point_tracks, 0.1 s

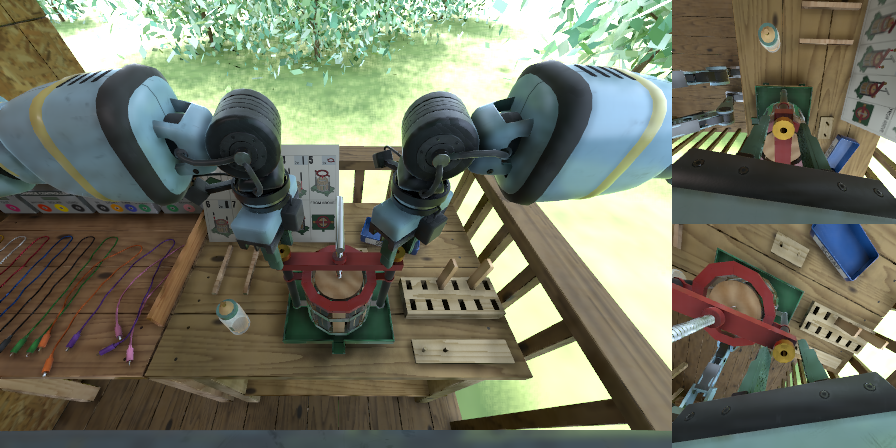R 104 48 406, 0 67 74, 79 -45 41, 40. L -93 45 407, 0 67 75, 21 -73 65, 40. Base. Head 0 48. Camera 588, 0 -67 -75
0: (413.9, 198.5, 0.317)
1: (383.9, 260.5, 0.394)
2: (408.1, 242.9, 0.419)
10: (264.8, 196.6, 0.317)
11: (286.2, 236.1, 0.426)
12: (273.6, 264.5, 0.387)
base: (0.000, 0.000, 0.000)
head: (-0.001, 0.843)

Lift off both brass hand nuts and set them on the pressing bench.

0: (413.4, 198.6, 0.317)
1: (379.2, 253.5, 0.404)
2: (413.2, 249.4, 0.409)
10: (264.8, 196.7, 0.317)
11: (293.4, 239.1, 0.421)
12: (266.0, 260.9, 0.392)
